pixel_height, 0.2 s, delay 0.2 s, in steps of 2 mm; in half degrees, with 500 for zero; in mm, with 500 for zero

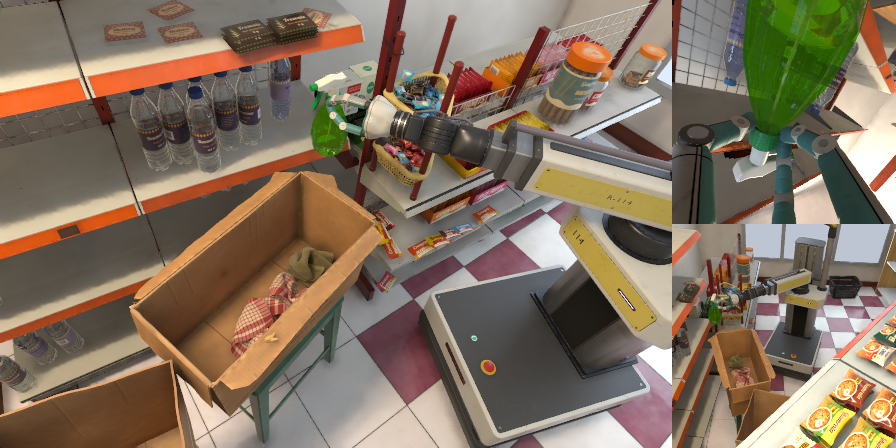R 42 574 799, -91 8 42, -42 -14 -90, 17, tips 0 -40 146, 3 1 145, -6 3 146. Camera 1508, 7 78 62, 100 -9 0

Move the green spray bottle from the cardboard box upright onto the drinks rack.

R327091463494520499516t500533488i466481465m534480466
